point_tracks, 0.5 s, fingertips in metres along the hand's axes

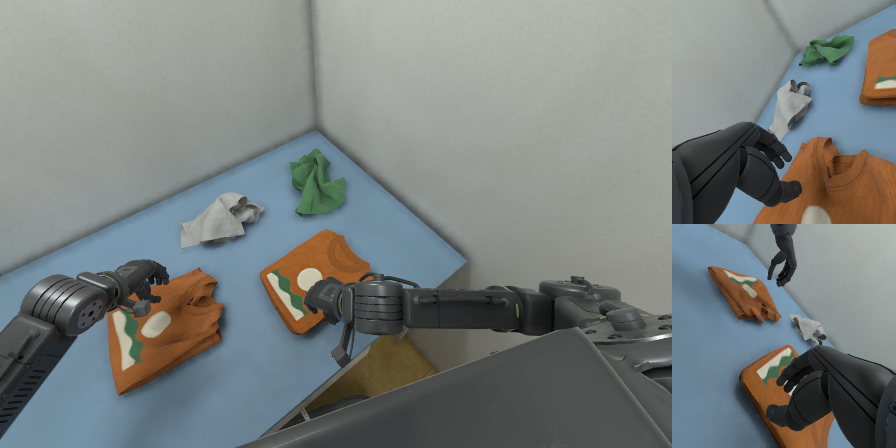R -25 177 587, 0 58 81, -79 -50 36, 24, tips 13 21 104, 18 58 105, 3 58 105, -10 58 102, -23 60 91. L -364 135 613, 0 58 81, 4 81 -58, 25, tips 13 -21 105, 18 -58 105, 3 -58 105, -11 -58 102, -23 -59 92. Base. Head -17 54. Camera 1498, 0 -58 -81
0: (320.1, 288.3, 0.490)
1: (331.2, 319.8, 0.579)
2: (313.8, 306.1, 0.595)
3 thumb: (0.013, 0.021, 0.104)
4 index: (0.018, 0.058, 0.105)
5 middle: (0.003, 0.058, 0.105)
6 ring: (-0.010, 0.058, 0.102)
7 little: (-0.023, 0.060, 0.091)
10: (124.8, 260.5, 0.515)
11: (155.2, 298.7, 0.600)
12: (161.9, 278.4, 0.626)
13 thumb: (0.013, -0.021, 0.105)
14 index: (0.018, -0.058, 0.105)
15 middle: (0.003, -0.058, 0.105)
16 ring: (-0.011, -0.058, 0.102)
17 little: (-0.023, -0.059, 0.092)
base: (0.000, 0.000, 0.000)
head: (-0.299, 0.949)

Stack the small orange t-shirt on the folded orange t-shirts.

0: (320.4, 287.9, 0.490)
1: (331.6, 319.5, 0.580)
2: (314.1, 305.8, 0.596)
3 thumb: (0.013, 0.020, 0.104)
6 ring: (-0.010, 0.058, 0.103)
7 little: (-0.024, 0.059, 0.092)
10: (125.3, 260.2, 0.515)
11: (155.6, 298.5, 0.600)
12: (162.3, 278.0, 0.626)
16 ring: (-0.010, -0.057, 0.103)
base: (-0.001, 0.002, -0.016)
head: (-0.298, 0.949)
